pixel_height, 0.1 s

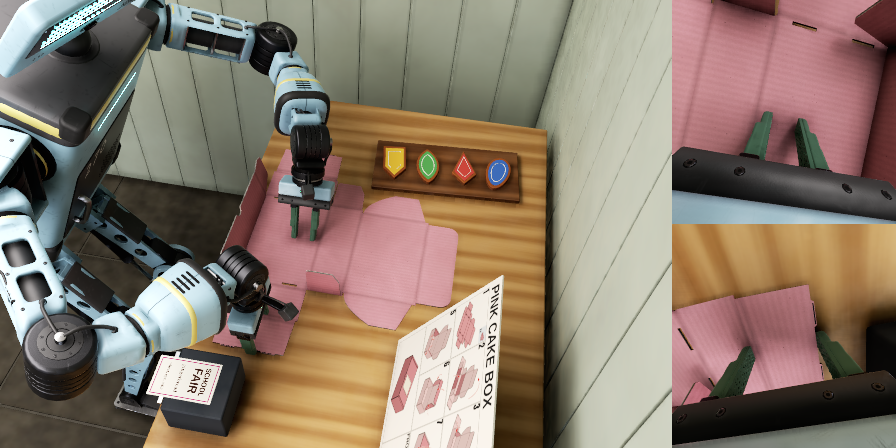R -159 1101 661, 2 100 7, -21 7 -98, 77. L -75 1100 900, -8 91 -41, -98 0 20, 30. Base. Camera 1118, 0 77 64, 100 1 0

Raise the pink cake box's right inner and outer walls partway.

R256323029512500497498 L303236005501500500501 B500500500
